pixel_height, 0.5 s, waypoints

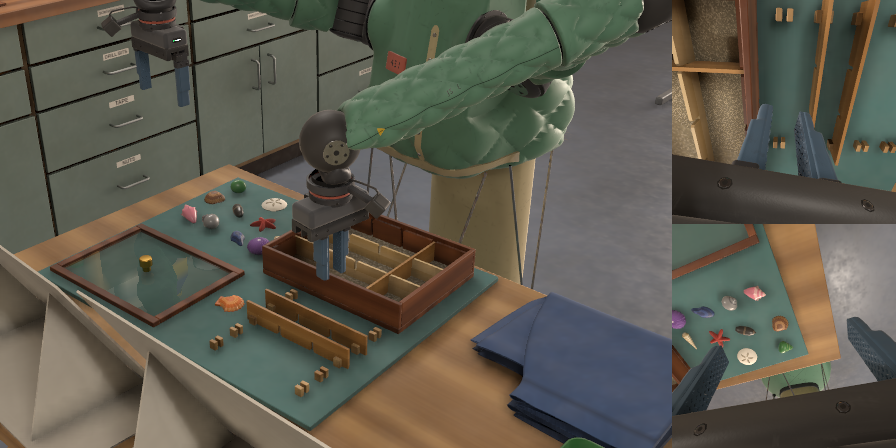R -312 574 1569, 0 100 0, -69 0 72, 110. L -8 716 1186, 0 100 1, -76 1 -64, 22. Base. Camera 822, 0 48 88, 100 0 0

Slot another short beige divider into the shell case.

R163090248500500500500 L321270105500479500500 B500500500
